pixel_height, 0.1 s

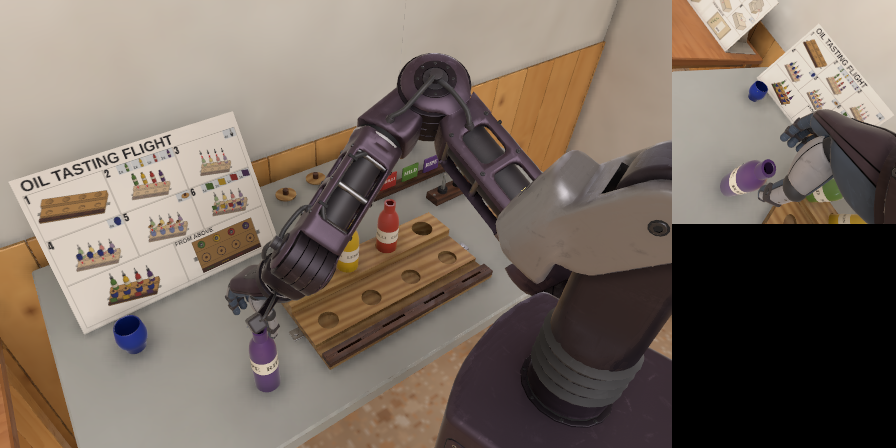R -120 590 457, 0 100 0, -77 0 64, 59, tips 12 4 104, 18 75 106, 4 75 106, -10 75 102, -23 75 92. Base. Camera 766, 0 66 75, 100 0 0

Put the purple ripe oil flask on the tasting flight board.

R255322166500500500501t500500500i500501500m500500500r500500500l500501500 B500500500
